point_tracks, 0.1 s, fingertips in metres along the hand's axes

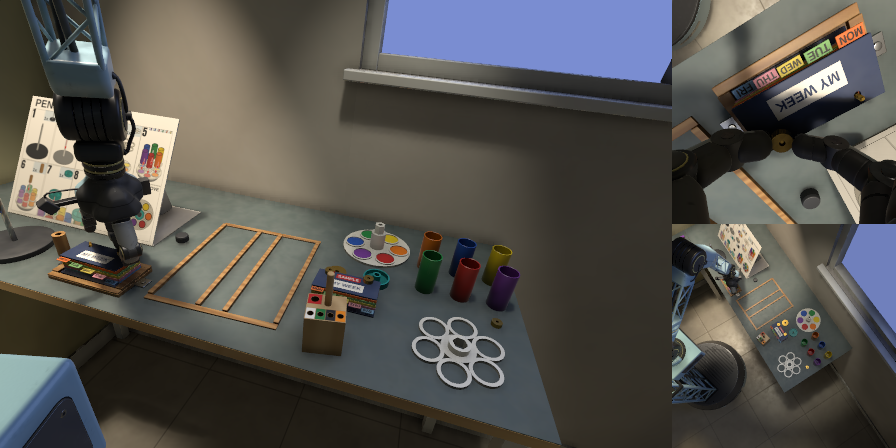R -425 55 688, -17 81 55, -67 -51 54, 16, tips 0 -23 157, 30 110 168, 0 17 159, -30 110 168. Camera 1268, 9 -87 -48
0: (111.2, 199.4, 0.621)
1: (125.5, 255.6, 0.678)
2: (119.4, 245.5, 0.697)
3 thumb: (0.000, -0.023, 0.157)
4 index: (0.030, 0.110, 0.168)
5 middle: (0.000, 0.017, 0.159)
6 ring: (-0.030, 0.110, 0.168)

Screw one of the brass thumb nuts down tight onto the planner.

0: (106.7, 201.7, 0.614)
1: (121.5, 256.0, 0.676)
2: (123.7, 244.9, 0.700)
3 thumb: (0.000, -0.022, 0.157)
5 middle: (0.000, 0.015, 0.159)
